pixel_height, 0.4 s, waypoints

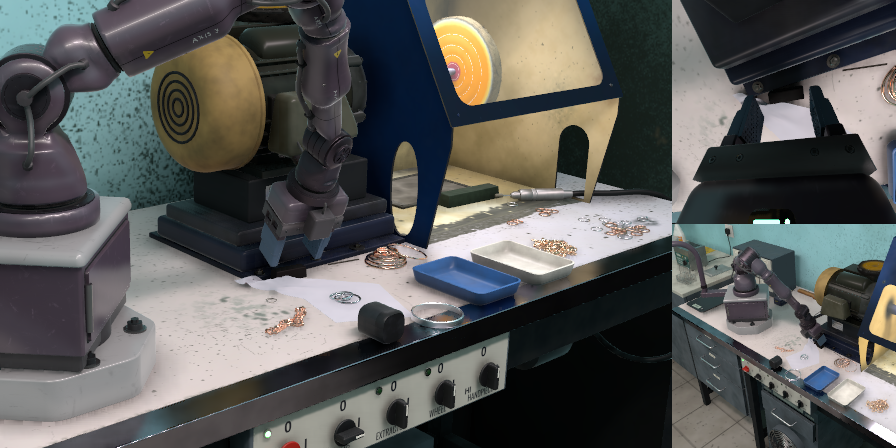R -45 480 1425, -24 90 37, 84 0 55, 58. Camera 528, 1 30 95, 100 -3 0

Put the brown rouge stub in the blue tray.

R288261024500497500500
